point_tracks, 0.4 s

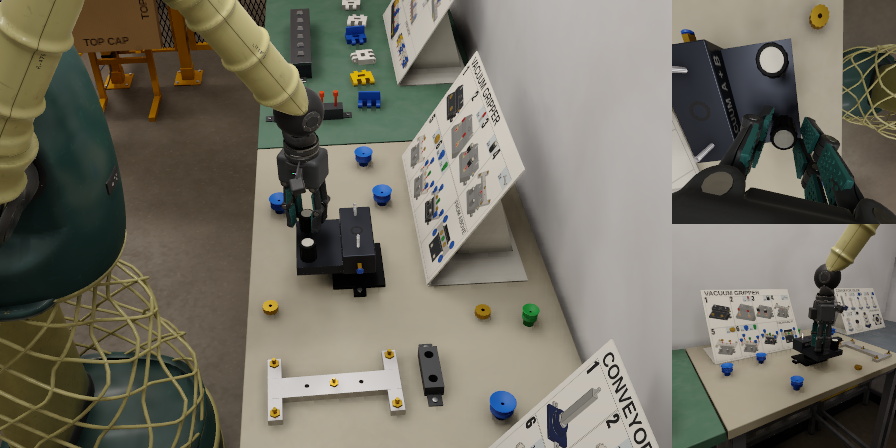R -55 -17 1427, 3 76 65, -93 -22 30, 38. Camera 1017, -3 -76 -65
0: (301.9, 163.1, 1.348)
1: (319.8, 217.5, 1.418)
2: (292.0, 210.9, 1.435)

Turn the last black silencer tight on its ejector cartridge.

0: (302.3, 164.5, 1.351)
1: (319.6, 210.8, 1.439)
2: (292.1, 220.1, 1.420)
